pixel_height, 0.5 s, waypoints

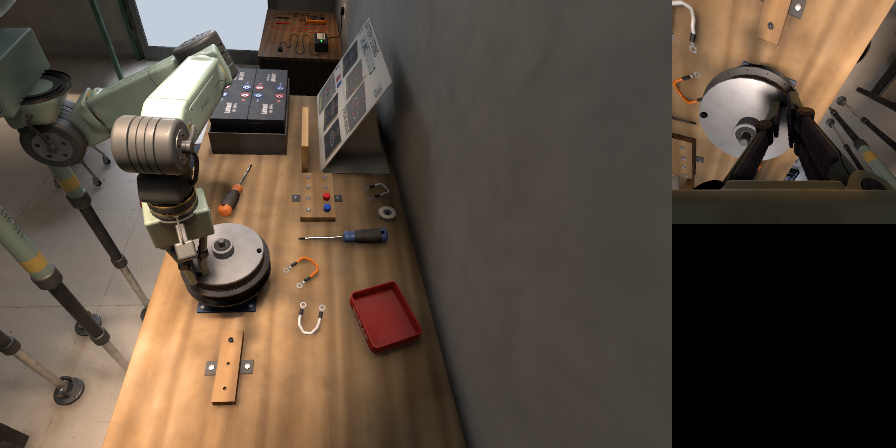R -202 515 368, 0 100 0, -91 0 -40, 8. Camera 636, 5 73 68, 100 -7 0

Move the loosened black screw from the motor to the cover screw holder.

R193269121500363499498
